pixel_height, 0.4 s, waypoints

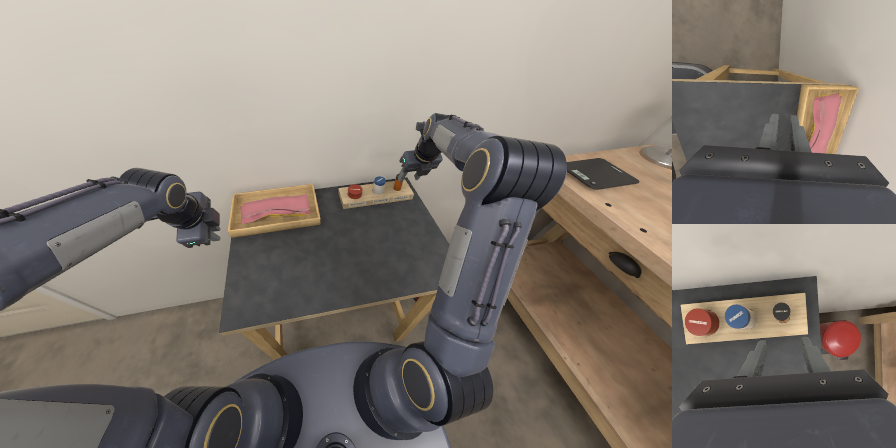R 254 492 623, -6 94 34, 98 0 19, 50. L -313 458 352, -6 94 34, -18 -34 92, 16. Base. Head -10 50. Camera 618, 0 77 64, 100 0 0

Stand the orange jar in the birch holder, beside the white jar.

R419181159500500500500 L213232161500500500500 B500500500 E501500
